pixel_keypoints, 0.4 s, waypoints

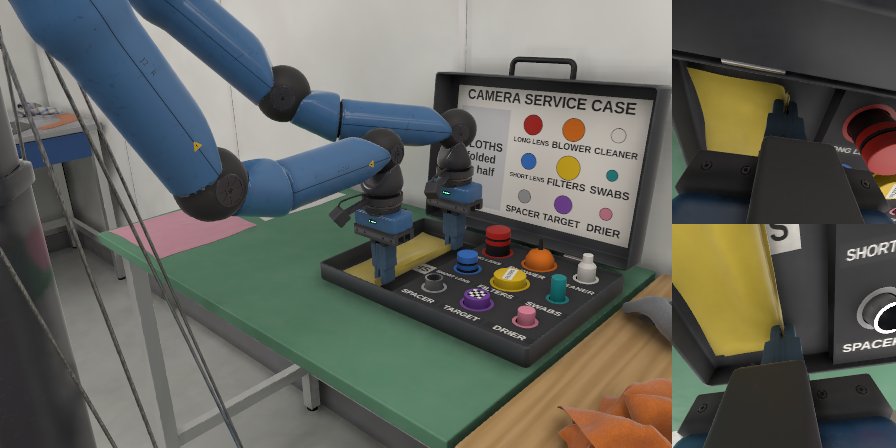R 86 89 1067, 6 93 36, 68 23 -70, 3. L 232 34 1190, 6 93 36, 67 23 -70, 3. Base. Camera 498, -6 -93 -36

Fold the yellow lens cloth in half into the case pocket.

R545478500541570504554578497 L617437500623527497609520503 B500500500
